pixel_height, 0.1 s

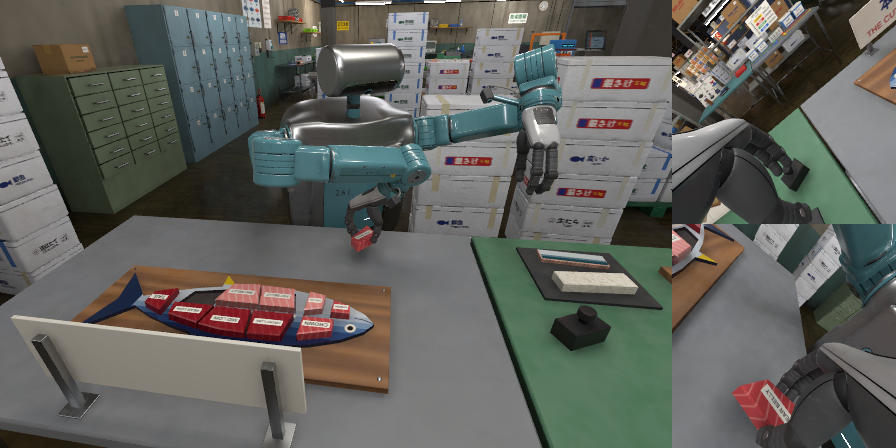R 61 432 740, 0 100 0, -83 0 56, 38, tips 15 17 125, 21 70 126, 4 70 126. L 367 249 624, 0 100 -1, 5 1 100, 45, tips 15 -16 124, 21 -77 126, 4 -77 126. Base. Camera 492, -1 48 88, 100 2 0

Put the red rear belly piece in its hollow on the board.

R347229083500511500485t500508499i500496499m500496499 L526180242t500500500i500500500m500500500 B500500500
